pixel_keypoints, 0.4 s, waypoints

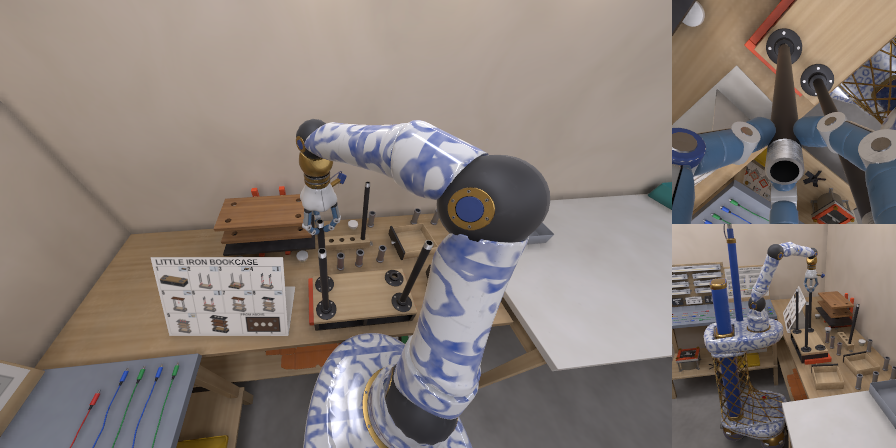R -44 8 625, -1 70 71, 34 67 -66, 15, tips 0 -15 145, 13 8 145, -14 8 145. Base. Head -6 46. Camera 1608, 0 -70 -72

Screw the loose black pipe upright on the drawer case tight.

R481451498481494504486511493t500529481i466479469m534481469 B500500500
